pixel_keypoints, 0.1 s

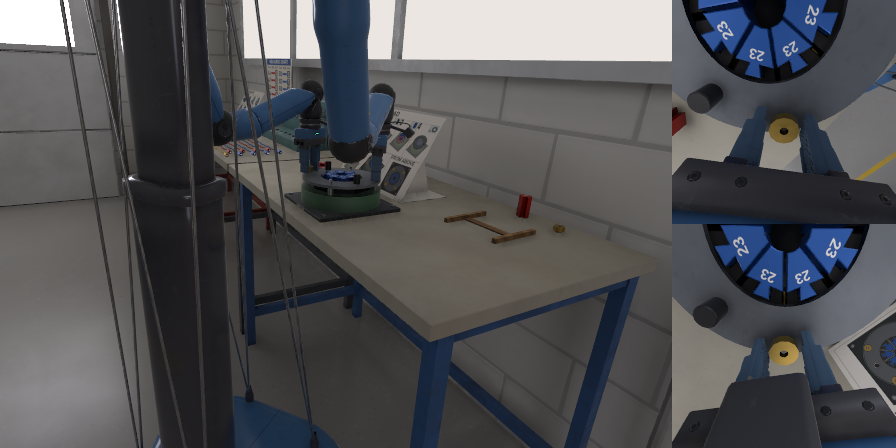R 119 -147 1288, -4 94 34, 10 -33 94, 38. L -82 -175 1343, -4 94 34, -58 26 -77, 38. Base. Camera 402, 4 -94 -34

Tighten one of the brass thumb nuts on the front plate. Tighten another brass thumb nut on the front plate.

R542365500543429502534422498 L474356500471418497475412504 B500500500
